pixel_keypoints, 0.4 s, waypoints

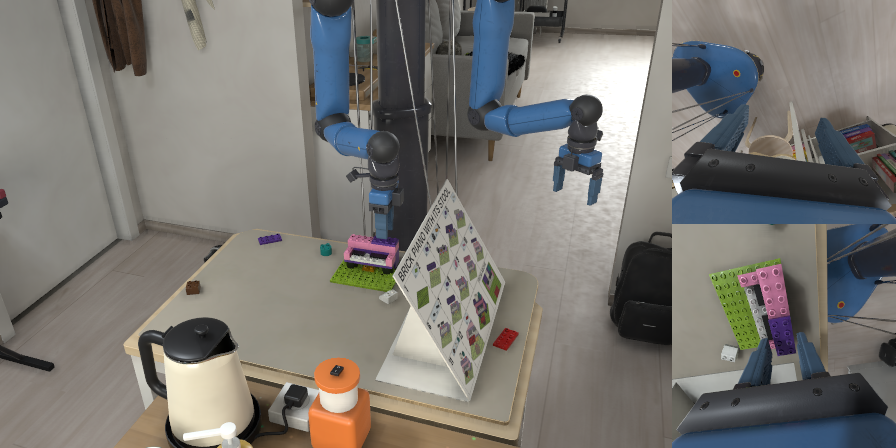R 123 13 1641, 5 87 49, 36 -48 80, 37. L 618 -81 1686, 6 87 49, 58 37 -73, 94. Base. Camera 938, -6 -87 -49

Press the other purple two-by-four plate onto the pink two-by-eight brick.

R547443500 L742388500 B499500460
